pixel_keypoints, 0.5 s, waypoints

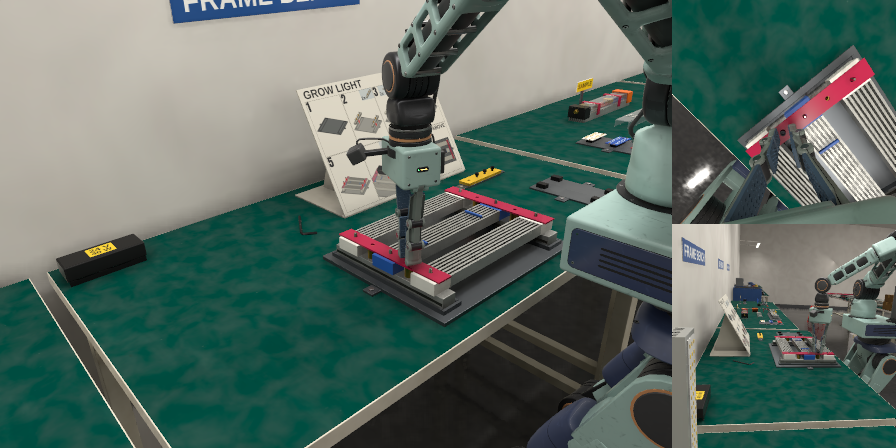R 121 41 880, 5 91 41, -26 -39 88, 18. Base. Camera 1302, -5 -90 -43

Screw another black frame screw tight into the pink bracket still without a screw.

R588377566597481565577472558 B500500500
